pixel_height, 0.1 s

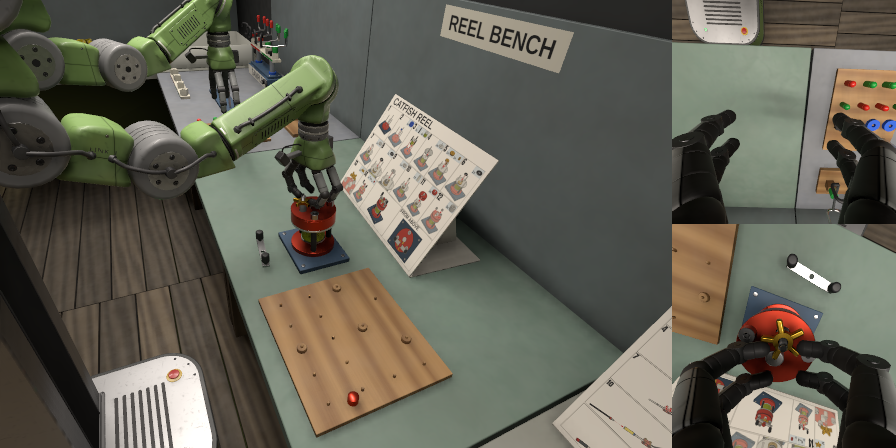R -28 458 742, 0 100 0, -72 -1 69, 25, tips 19 -21 130, 18 20 130, -18 20 131, -18 -20 131. L -299 385 1141, 0 100 0, -43 0 90, 108, tips 18 62 147, 18 -62 146, -18 -62 147, -18 62 147. Base. Camera 588, 3 57 82, 100 -6 0

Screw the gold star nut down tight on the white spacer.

R313201130500557500498t500501500i500499500m500500500r500500500 L224100203t501500500i500500501m500500500r500501500 B500500500
